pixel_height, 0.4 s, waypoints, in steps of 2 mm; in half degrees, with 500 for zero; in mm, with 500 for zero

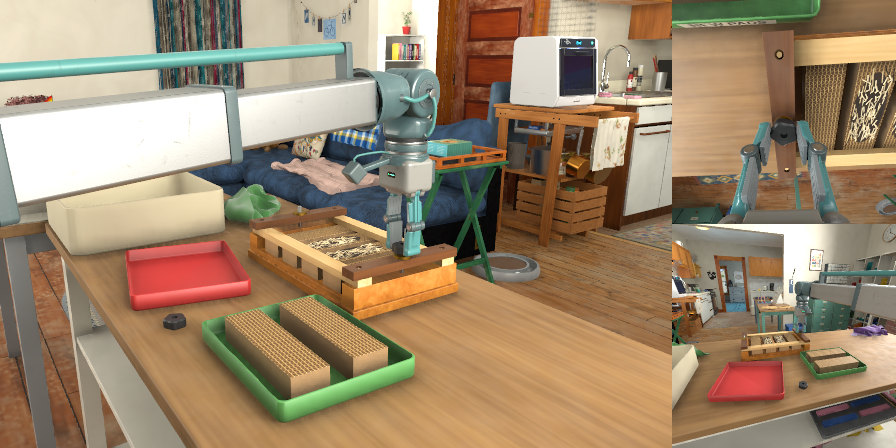R 104 276 877, 0 100 0, -54 0 84, 31. Camera 1179, 0 27 96, 100 0 0

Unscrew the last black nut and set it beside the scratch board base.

R402241451500509500515
